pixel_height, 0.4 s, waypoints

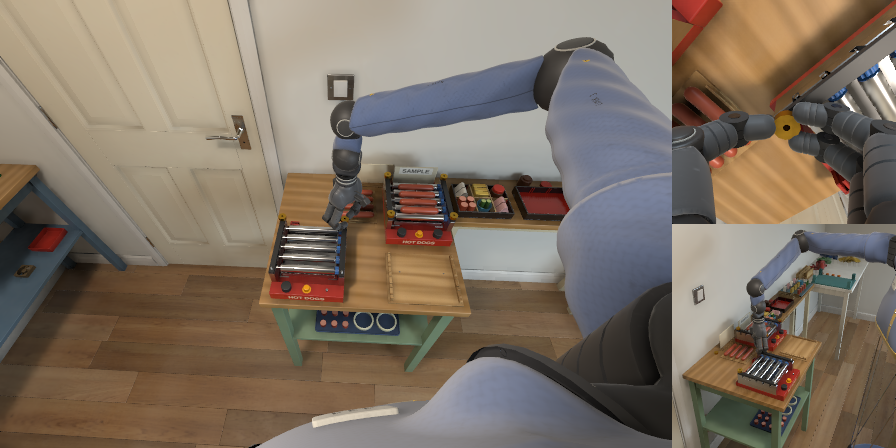R 28 769 634, 0 100 0, -73 0 -68, 13, tips 0 -19 158, 15 17 160, -15 15 160. Base. Head -19 51. Camera 869, 0 78 63, 100 0 0

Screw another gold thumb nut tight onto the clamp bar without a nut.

R345220101500593500487t500507496i500495497m500495498 B500500500
